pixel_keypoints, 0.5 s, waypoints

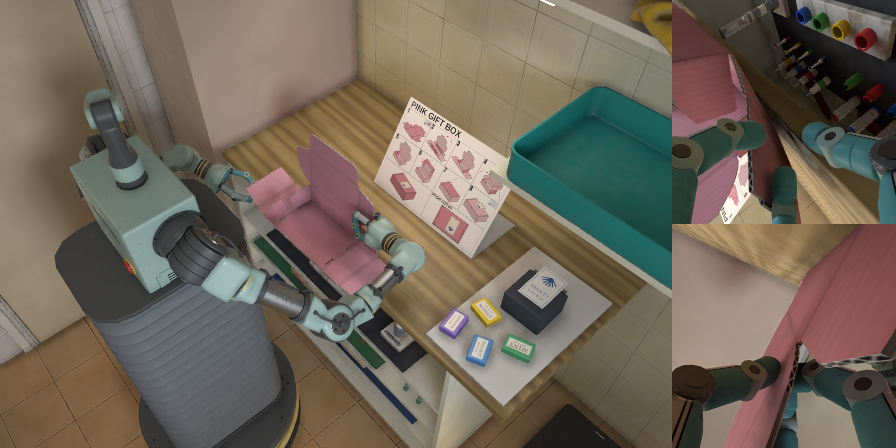R 59 -21 1719, -57 -45 69, -82 40 -41, 0, tips 0 -10 144, 3 3 141, -7 4 143. L -273 -91 1901, 87 49 7, -34 49 80, 30, tips 0 23 147, 20 -11 147, -20 -11 146. Base. Camera 2191, -5 -65 -76

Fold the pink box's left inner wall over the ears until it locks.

R544520503522489505515495503t500517490i485490488m520489485 L388407494415452493418439486t500503500i502497500m496498501 B500500500
